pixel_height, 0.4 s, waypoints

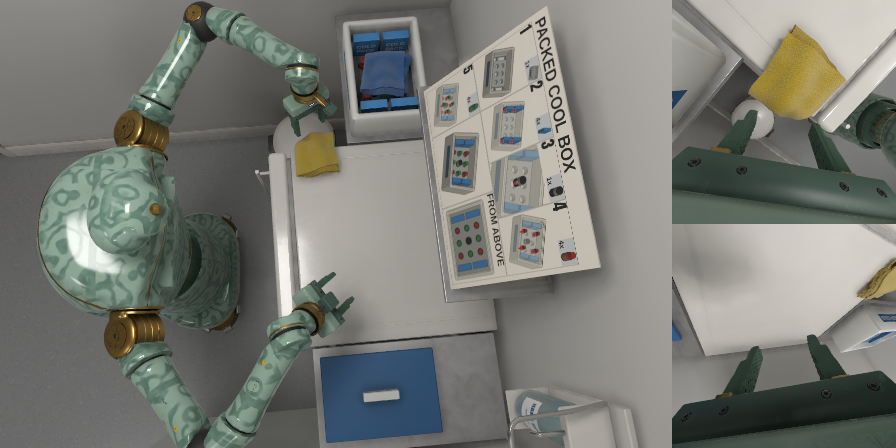R 7 1101 77, 48 73 49, -60 -14 79, 60. L -72 1195 526, 3 97 -23, -82 -11 -56, 68. Base. Camera 1277, 0 98 21, 100 0 0

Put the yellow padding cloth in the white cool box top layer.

R338288176 L305117079467459509500 B500500500
